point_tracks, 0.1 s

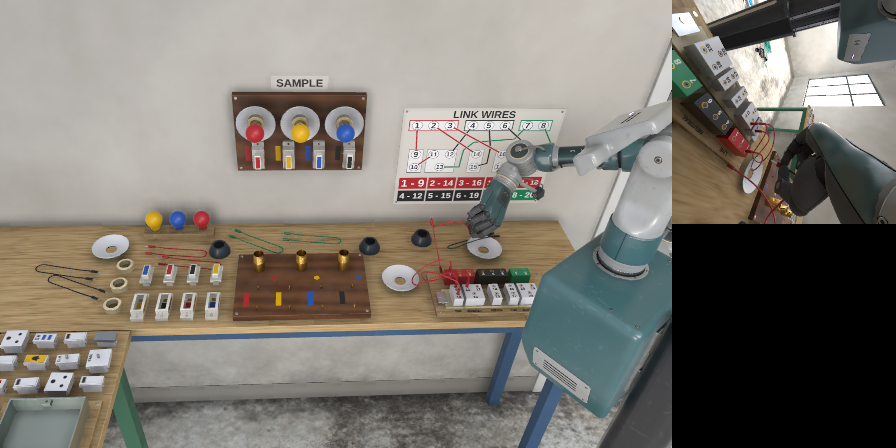R 325 18 1457, -70 54 48, -6 62 -78, 0, tips 17 38 107, 19 52 109, 6 45 63, -10 43 55, -22 42 50. Base. Camera 1916, 3 -78 -63
0: (506.9, 203.3, 1.400)
1: (465.9, 227.6, 1.465)
2: (466.8, 232.7, 1.449)
3: (0.017, 0.038, 0.107)
4: (0.019, 0.052, 0.109)
5: (0.006, 0.045, 0.063)
6: (-0.010, 0.043, 0.055)
7: (-0.022, 0.042, 0.050)
base: (0.000, 0.000, 0.000)

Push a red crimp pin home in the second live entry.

0: (502.7, 226.2, 1.424)
1: (458.3, 246.1, 1.476)
2: (459.7, 251.5, 1.461)
3: (0.022, 0.066, 0.085)
4: (0.026, 0.027, 0.085)
6: (-0.010, 0.043, 0.056)
